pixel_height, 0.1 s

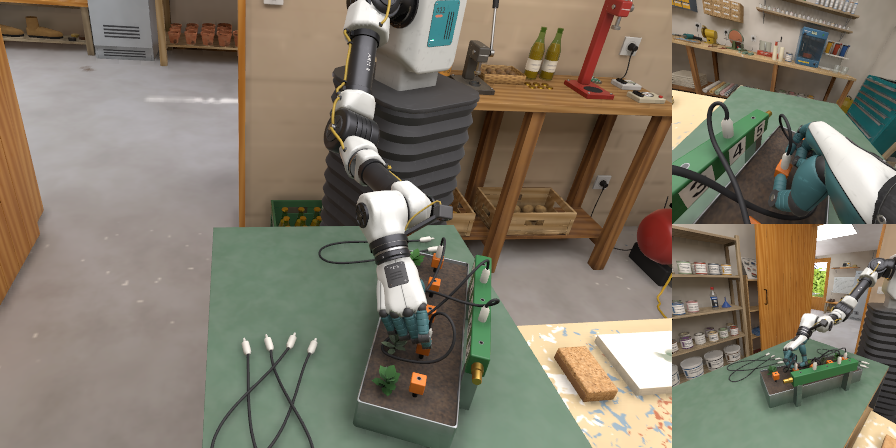R 208 609 622, 44 88 -21, -10 -18 -98, 18, tips 17 24 106, 17 70 107, 6 44 75, -10 40 66, -22 39 60. Base. Camera 701, 5 54 84, 100 -9 0

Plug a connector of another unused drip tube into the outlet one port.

R425337093500500500495t500505499i501495499m500500498r500500500l501500499 B500500500
